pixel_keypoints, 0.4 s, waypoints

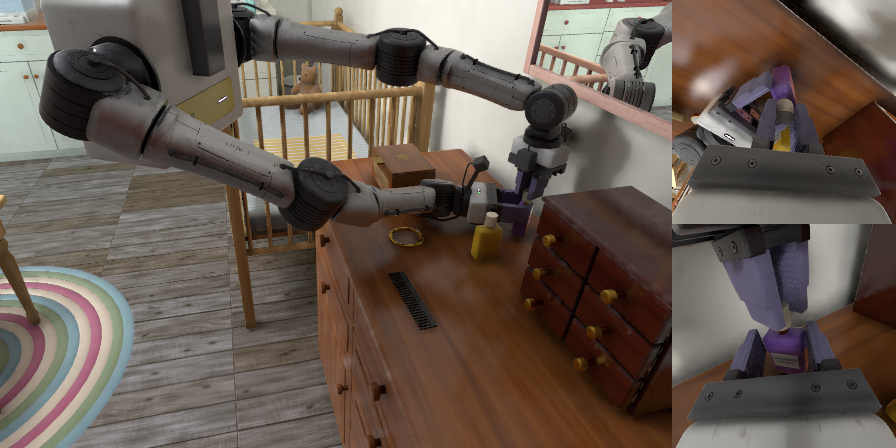R 385 -36 975, 97 12 -19, -23 52 -82, 51. L 396 -70 948, -1 84 54, 54 45 -71, 20. Base. Camera 557, 0 -84 -54

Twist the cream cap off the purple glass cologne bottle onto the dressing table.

R623463500679463495681484503 L705359497699446503684439492 B500500500
